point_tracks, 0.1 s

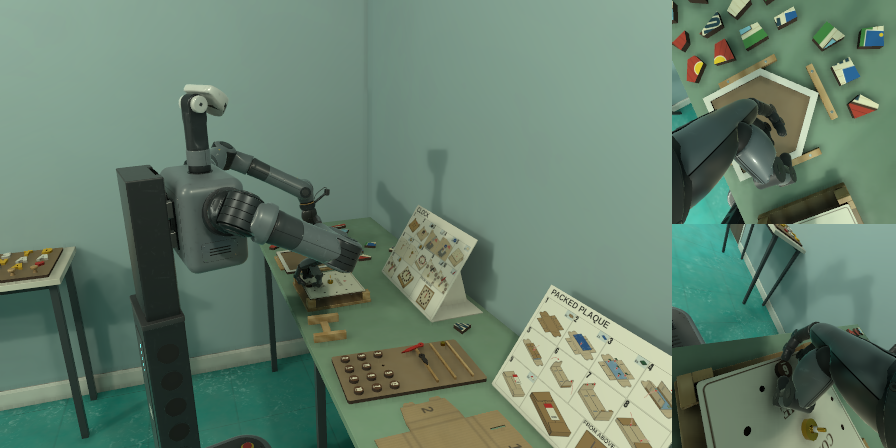R -95 222 1823, 2 94 33, -83 -17 53, 12, tips 16 26 107, 26 65 109, 6 45 64, -14 43 56. L -59 63 2079, 43 85 -32, 26 -46 -85, 14, tips 17 -25 107, 26 -68 109, 6 -44 74, -13 -40 67. Base. Camera 830, -2 -95 -32
0: (307.2, 254.0, 1.784)
1: (312.1, 286.0, 1.815)
2: (305.0, 283.9, 1.832)
3: (0.016, 0.026, 0.107)
4: (0.026, 0.065, 0.109)
5: (0.006, 0.045, 0.064)
6: (-0.014, 0.043, 0.056)
10: (308.5, 213.9, 2.118)
11: (321.5, 236.6, 2.065)
12: (319.5, 240.3, 2.094)
13: (0.017, -0.025, 0.107)
14: (0.026, -0.068, 0.109)
15: (0.006, -0.044, 0.074)
16: (-0.013, -0.040, 0.067)
base: (0.000, 0.000, 0.000)

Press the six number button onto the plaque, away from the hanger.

0: (307.1, 251.9, 1.781)
1: (312.3, 284.0, 1.812)
2: (304.7, 281.8, 1.830)
3: (0.016, 0.024, 0.107)
4: (0.026, 0.067, 0.109)
6: (-0.013, 0.042, 0.057)
10: (308.5, 213.8, 2.118)
11: (321.5, 236.6, 2.065)
12: (319.5, 240.2, 2.094)
14: (0.026, -0.067, 0.109)
